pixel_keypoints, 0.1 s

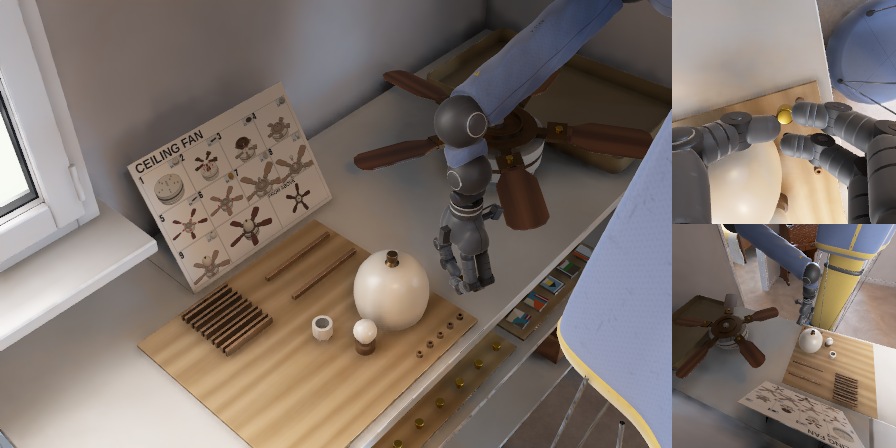R 240 110 1529, 3 75 66, 45 58 -68, 4, tips 0 -15 159, 15 15 161, -15 8 158. Base. Camera 1996, -3 -75 -66

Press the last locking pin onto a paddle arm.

R624474524618539521623548523t500505497i500493497m500500500 B500500500
